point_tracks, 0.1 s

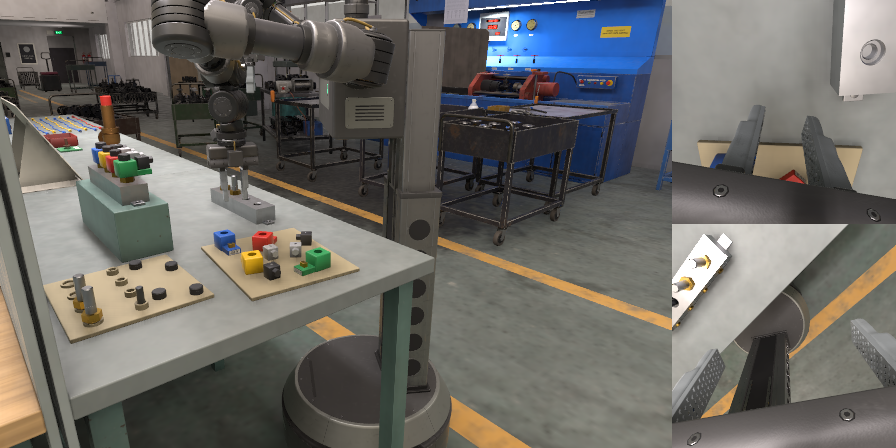R -254 -408 1424, 0 94 33, -13 -33 94, 110. L -241 -70 1138, 0 94 34, 93 -12 36, 33. Base. Camera 1253, 0 -94 -33
0: (247.8, 43.9, 1.385)
1: (249.2, 88.1, 1.363)
2: (251.0, 85.5, 1.485)
10: (230.8, 143.8, 1.097)
11: (245.3, 192.7, 1.147)
12: (223.0, 195.0, 1.128)
base: (0.000, 0.000, 0.000)

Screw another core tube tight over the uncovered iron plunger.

0: (247.8, 44.0, 1.385)
1: (249.2, 88.2, 1.364)
2: (251.0, 85.6, 1.486)
10: (222.1, 148.1, 1.042)
11: (236.9, 198.6, 1.097)
12: (214.9, 202.5, 1.067)
